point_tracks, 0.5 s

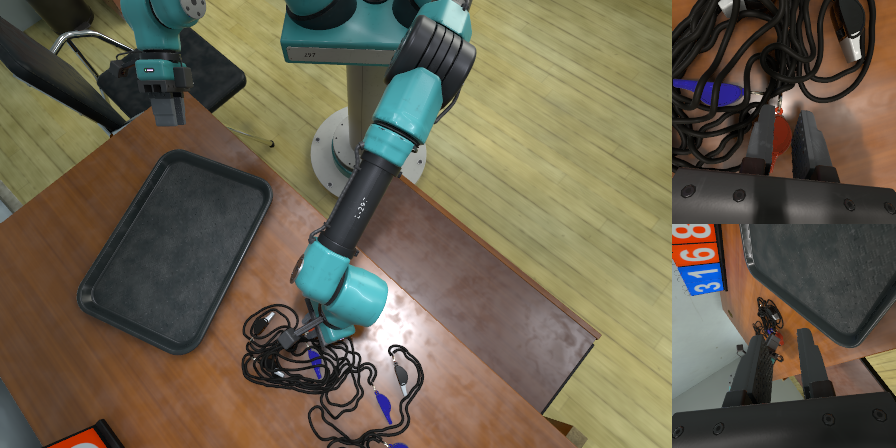R -322 -204 723, 1 94 34, 7 -34 94, 26. L -43 205 748, -42 47 78, -36 -87 34, 19. Camera 907, -6 -33 -94
0: (159.1, 50.7, 0.682)
1: (163.9, 119.2, 0.701)
2: (175.4, 117.4, 0.744)
10: (338.7, 307.2, 0.655)
11: (310.3, 315.4, 0.755)
12: (317.0, 334.1, 0.742)

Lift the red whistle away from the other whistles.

10: (324.9, 311.9, 0.638)
11: (311.7, 319.7, 0.747)
12: (315.2, 329.5, 0.740)
